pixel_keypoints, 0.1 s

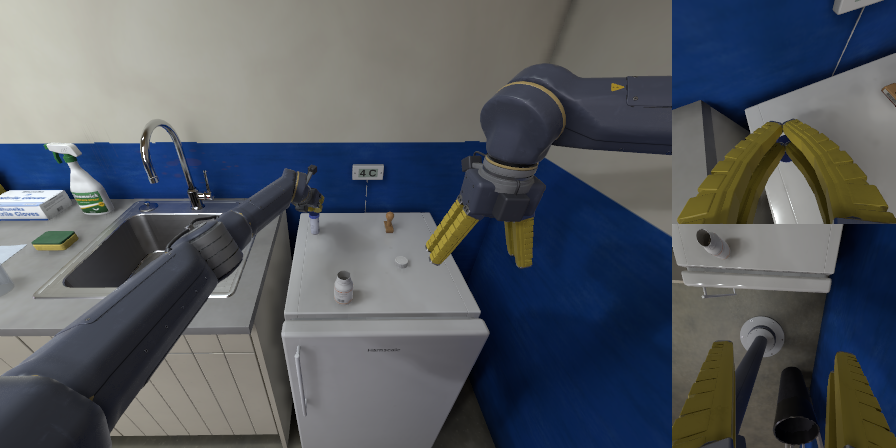R 234 59 484, 0 82 57, 100 3 -4, 110. L -77 -66 1039, 20 18 96, 96 16 -23, 0. Camera 652, 0 -82 -57

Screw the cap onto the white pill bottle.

R655460525607549522660551524 L467456489486472486469468495
